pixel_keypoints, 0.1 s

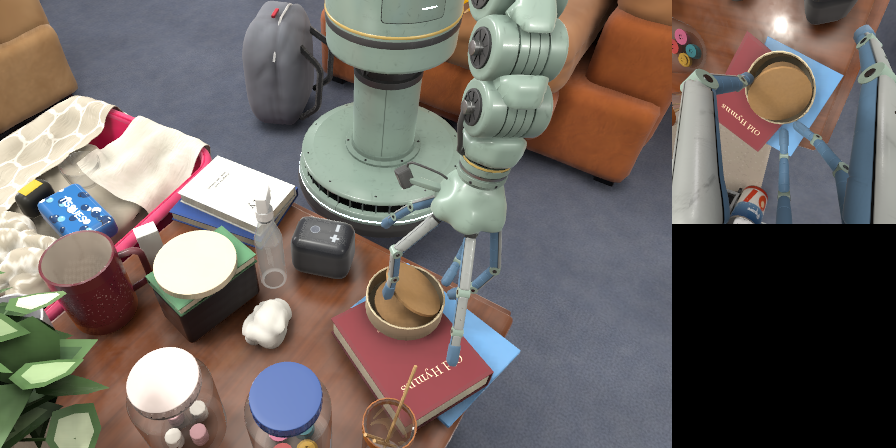R 148 90 770, -13 76 64, 96 -7 27, 66, tips 0 -78 191, 127 -41 175, 12 17 192, -11 15 192, -127 -41 175. Camera 734, 0 -67 -74

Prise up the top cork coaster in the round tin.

R622483483577587492636571486t500497499i500500500m504505501r500500500l499500500
